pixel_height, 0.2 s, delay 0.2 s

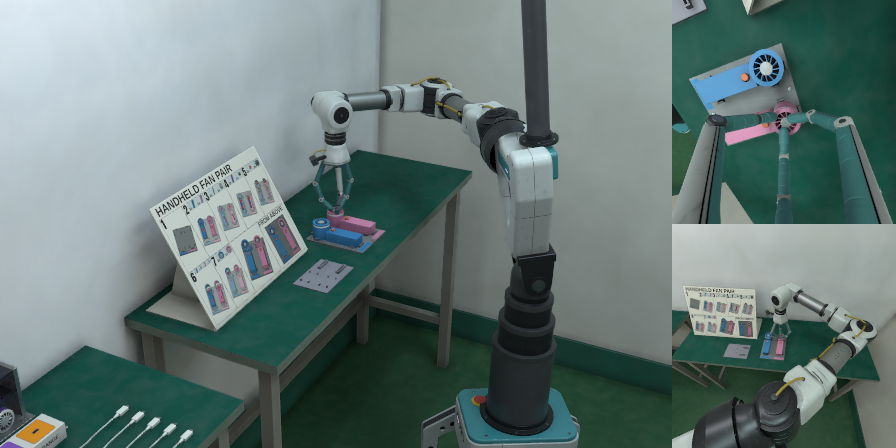R -4 1037 2207, 0 100 -1, -23 1 97, 17, tips 0 -18 197, 11 6 196, -12 7 196. Base. Camera 1097, 0 44 90, 100 0 0

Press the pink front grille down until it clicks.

R335201081501500500562t500474502i529517503m471517503 B500500500
